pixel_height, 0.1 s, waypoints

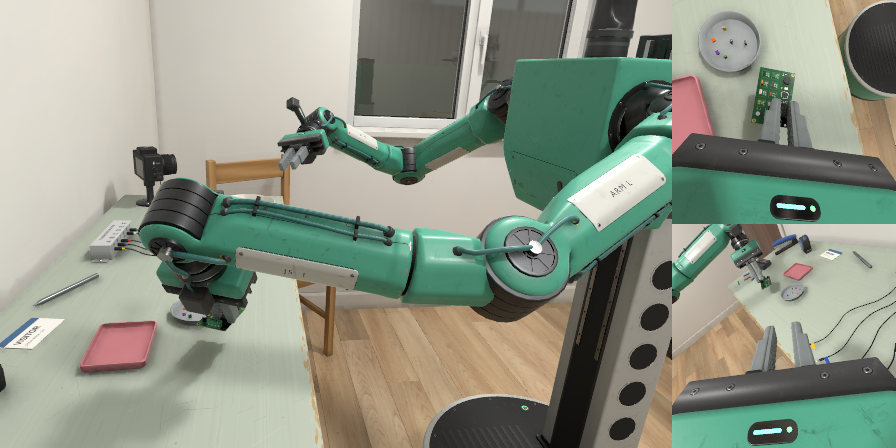R -98 208 1053, -28 34 -90, -90 23 37, 19. L -143 337 598, 9 84 54, 97 4 -22, 9. Camera 408, 2 31 95, 100 -5 0

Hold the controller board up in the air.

R279170198518484505488 L243272105504491513491
